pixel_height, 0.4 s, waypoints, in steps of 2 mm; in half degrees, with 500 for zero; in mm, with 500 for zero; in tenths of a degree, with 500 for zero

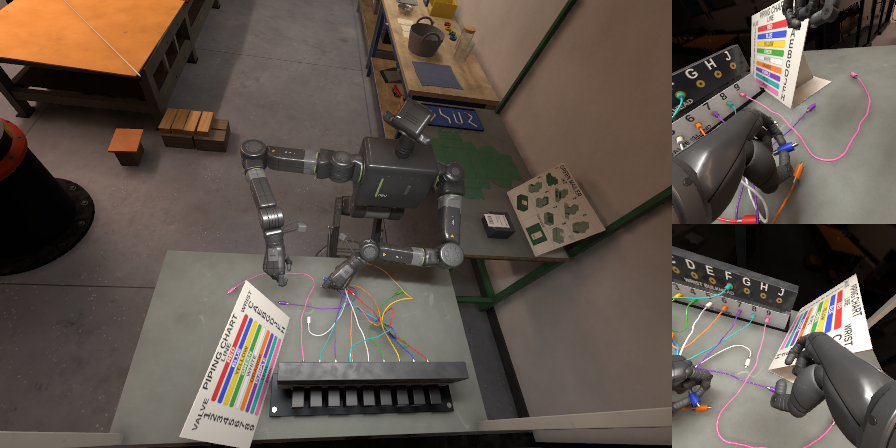R -16 1003 460, 36 93 -5, -14 0 -99, 14, tips 18 27 106, 17 68 107, 7 43 74, -10 40 66, -21 40 59. L 135 1130 503, -38 92 6, 50 15 85, 2, tips 16 -34 106, 18 -57 109, 6 -45 63, -10 -43 56, -22 -41 51. Base. Camera 2057, 12 81 57, 99 -15 0

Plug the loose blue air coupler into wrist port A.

R287274527500502500501t500500500i500500500m500500500r500500500l500500500 L323276465500501500498t504483490i504517488m500500500r500500500l500500500 B500500500
